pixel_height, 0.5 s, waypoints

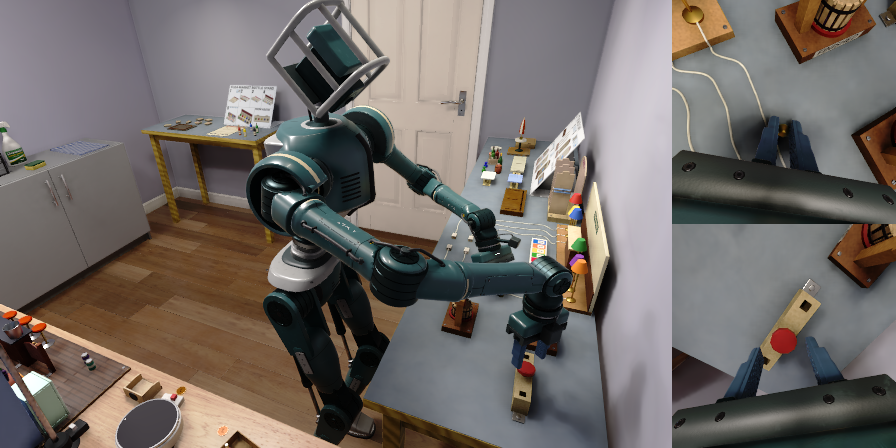R 369 679 621, 0 100 1, 93 0 37, 53. L 436 756 942, 23 85 -48, -91 0 -42, 14. Base. Camera 777, -3 48 88, 100 6 0

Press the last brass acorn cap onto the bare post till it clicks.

R528356098500500500500 L501286031500501501486 B500500500
